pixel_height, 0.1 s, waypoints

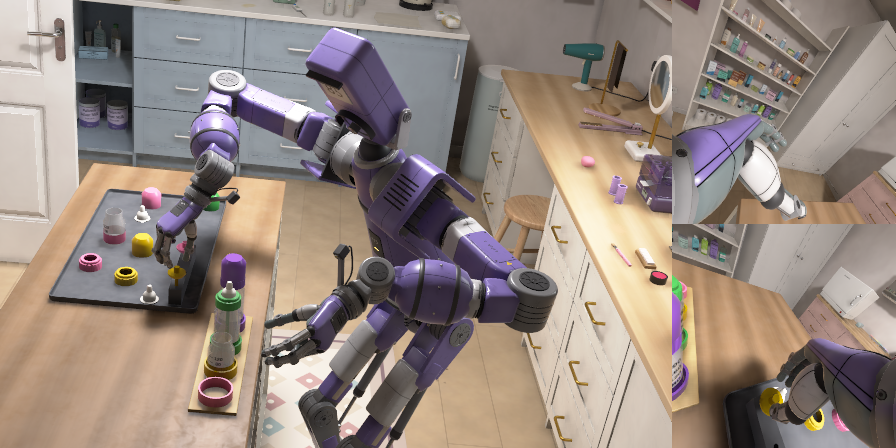R -260 1038 1773, 0 100 0, -75 0 -66, 32, tips 15 23 125, 24 70 125, 6 70 126, -10 40 66. L -23 898 1284, -91 42 -5, -6 0 100, 80, tips 15 1 124, 24 -94 125, 6 -94 125, -10 -41 66. Base. Camera 1155, 5 46 89, 99 -10 0

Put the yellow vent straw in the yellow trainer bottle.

R176263102500500500483t500509500i500492500m500490500r500500500 L270339257t500500500i500500501m500500500r500500500 B500499500
